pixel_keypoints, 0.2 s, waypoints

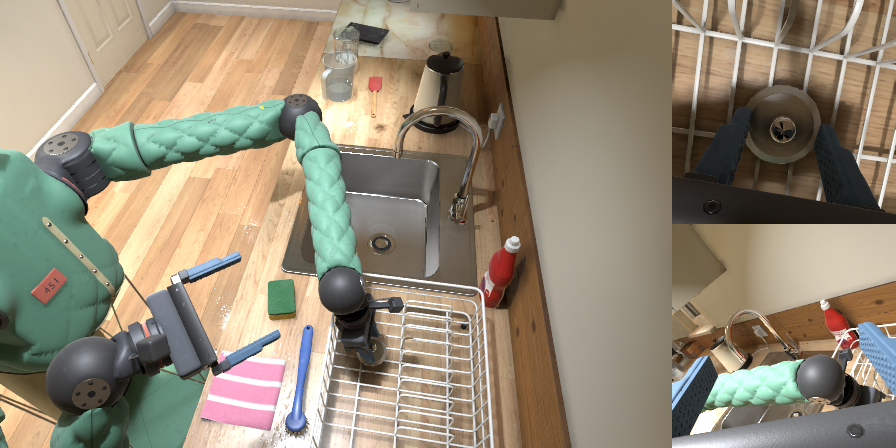R -116 101 608, 84 -37 40, 49 84 -23, 110. L 77 262 963, 31 67 68, -21 74 -63, 50. Camera 1130, -1 -65 -76

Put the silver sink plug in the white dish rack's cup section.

R328671500394548500436672500 L519619465531688468537643469
